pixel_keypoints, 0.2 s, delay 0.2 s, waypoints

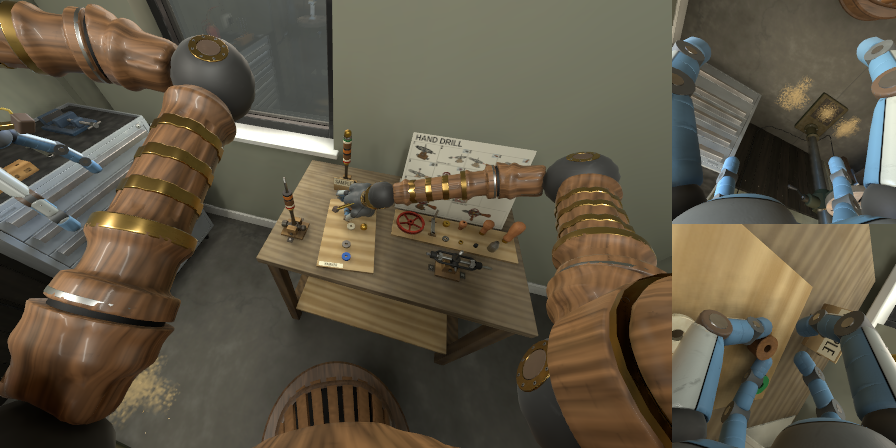R 60 -85 973, -27 -1 96, 43 -90 11, 44, tips 0 -32 179, 33 0 179, 0 31 179, -37 1 179. L -577 -45 459, -2 58 82, 88 40 -26, 195, tips 0 110 179, 110 0 179, 0 -110 179, -110 0 179. Camera 760, 0 -62 -79

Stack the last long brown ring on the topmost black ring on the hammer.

R524461494511472496516459493t500506497i493500497m500492496r510498496 L130386498233497499171435499
